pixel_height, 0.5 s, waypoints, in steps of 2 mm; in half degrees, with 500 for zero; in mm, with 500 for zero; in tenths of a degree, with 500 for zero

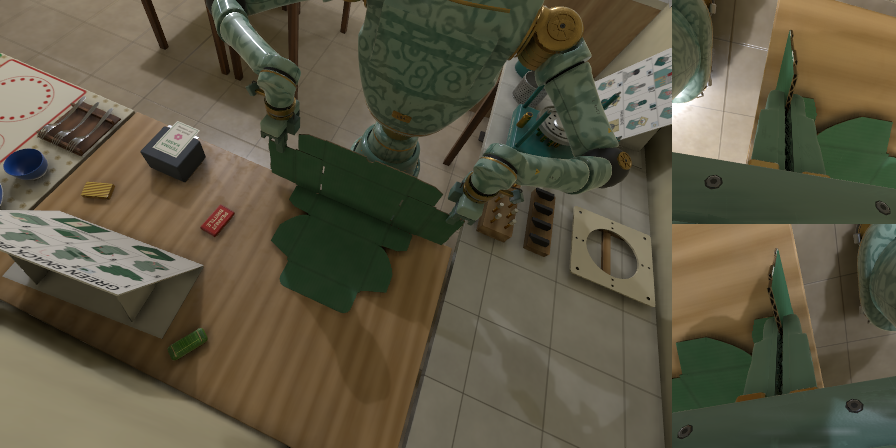R -66 669 557, -1 100 -3, 41 3 91, 2. L 373 667 368, 0 100 -2, -39 -2 -92, 2. Base. Camera 1587, 10 89 45, 99 -12 0

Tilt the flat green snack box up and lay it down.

R279152452460501518498 L448223454459500516502 B500500500
